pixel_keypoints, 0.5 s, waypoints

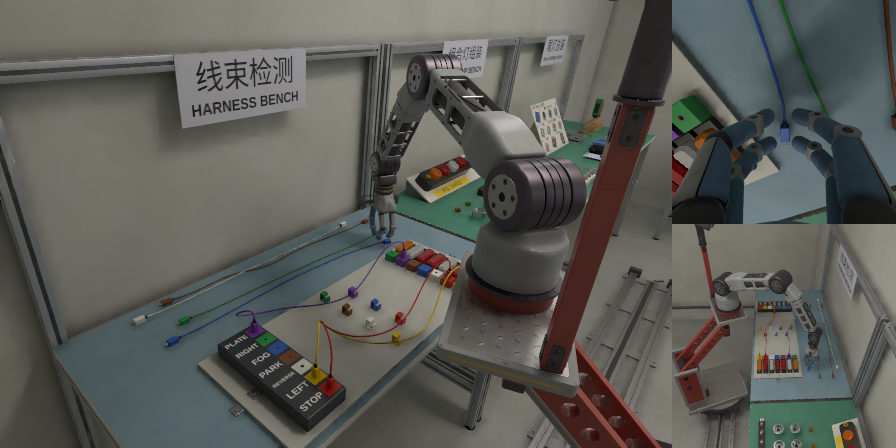R 156 29 1498, 0 90 45, -33 -42 85, 18, tips 19 -17 147, 18 16 146, -18 17 147, -18 -17 147. Base. Camera 1527, 3 -90 -44

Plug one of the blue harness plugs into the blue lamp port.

R545474509546524511542519506t500500500i500499500m500500500r500500500 B500500500
